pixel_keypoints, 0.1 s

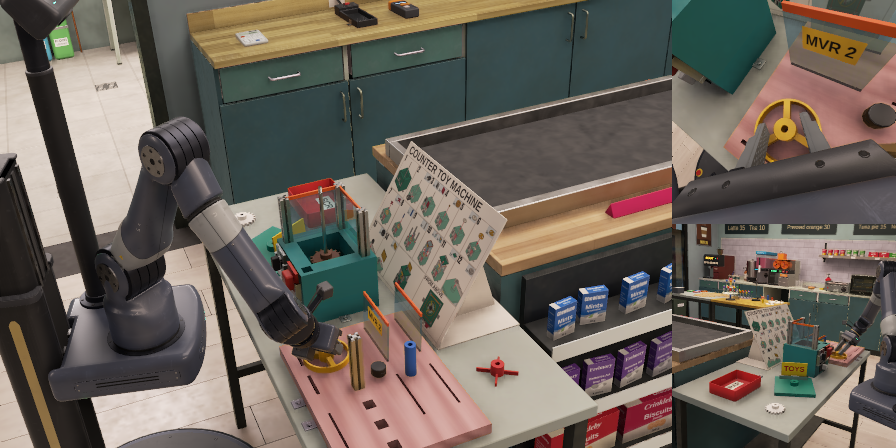R -21 239 1542, 31 35 88, 91 15 -38, 45. Base. Camera 1805, -7 -87 -50

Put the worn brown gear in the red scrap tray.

R467658500472673500504685499 B500500500
